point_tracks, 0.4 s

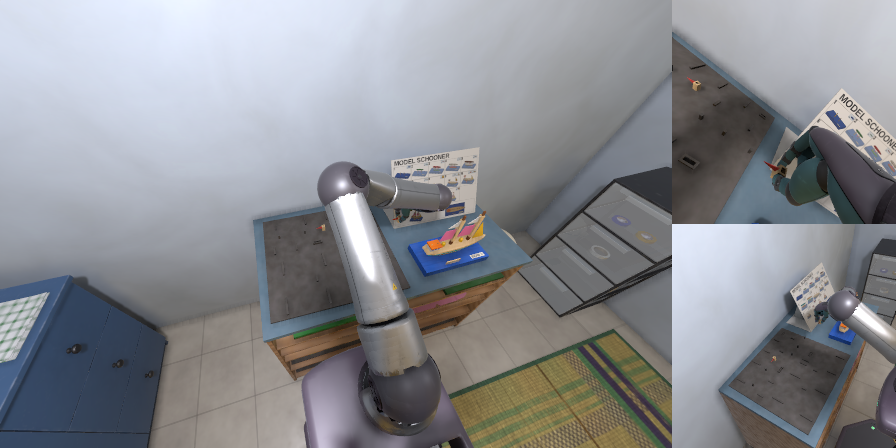R 242 -25 898, -1 63 77, -26 -75 61, 1, tips 16 35 124, 16 58 125, 7 45 63, -10 42 56, -22 42 51. Base. Head -16 47. Camera 812, 0 -67 -74
0: (406.4, 193.3, 0.805)
1: (400.0, 218.4, 0.892)
2: (397.6, 214.3, 0.905)
3: (0.016, 0.035, 0.124)
4: (0.016, 0.058, 0.125)
5: (0.007, 0.045, 0.063)
6: (-0.010, 0.042, 0.056)
7: (-0.022, 0.042, 0.051)
base: (0.000, 0.000, 0.000)
head: (-0.278, 0.826)

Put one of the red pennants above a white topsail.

0: (443.8, 184.5, 0.739)
1: (433.2, 212.6, 0.825)
2: (430.2, 208.4, 0.838)
3: (0.017, 0.052, 0.118)
4: (0.019, 0.041, 0.118)
6: (-0.011, 0.042, 0.057)
